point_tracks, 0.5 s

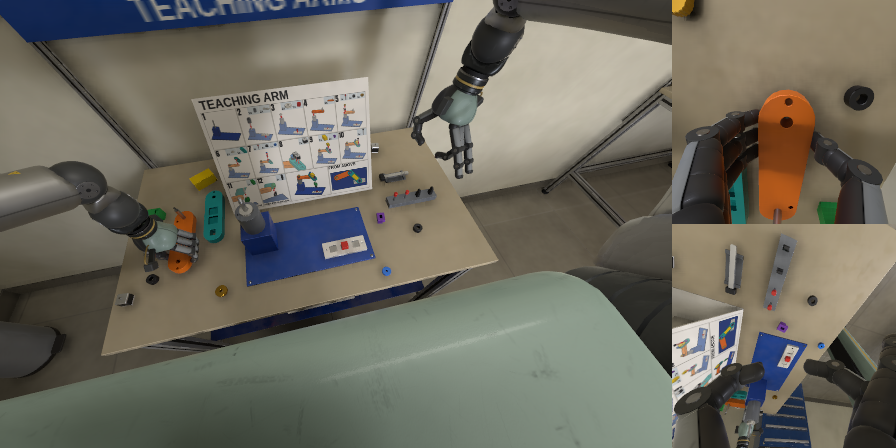R 229 -182 587, -22 63 75, 60 69 -40, 40, tips 0 -30 129, 23 103 129, 0 28 131, -23 102 129. L -449 87 680, -1 50 87, -97 19 -12, 50, tips 0 35 144, 23 -33 146, 0 -33 146, -23 -33 147. Base. Camera 1486, 0 -50 -86
0: (456.3, 101.0, 0.498)
1: (418.1, 143.1, 0.599)
2: (436.2, 156.8, 0.575)
3: (0.000, -0.030, 0.129)
4: (0.023, 0.103, 0.129)
5: (0.000, 0.028, 0.131)
6: (-0.023, 0.102, 0.129)
10: (151.5, 234.0, 0.576)
11: (166.4, 255.7, 0.675)
12: (192.0, 250.7, 0.684)
13: (0.000, 0.035, 0.144)
14: (0.023, -0.033, 0.146)
15: (0.000, -0.033, 0.146)
16: (-0.023, -0.033, 0.147)
base: (0.000, 0.000, 0.000)

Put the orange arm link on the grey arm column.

0: (456.5, 101.0, 0.498)
1: (418.1, 143.0, 0.599)
2: (436.4, 156.9, 0.575)
3: (0.000, -0.029, 0.129)
4: (0.023, 0.103, 0.128)
6: (-0.023, 0.102, 0.130)
10: (147.7, 231.5, 0.565)
11: (166.1, 253.4, 0.665)
12: (186.8, 249.3, 0.672)
13: (0.000, 0.007, 0.137)
14: (0.023, -0.018, 0.143)
15: (0.000, -0.017, 0.143)
16: (-0.023, -0.018, 0.143)
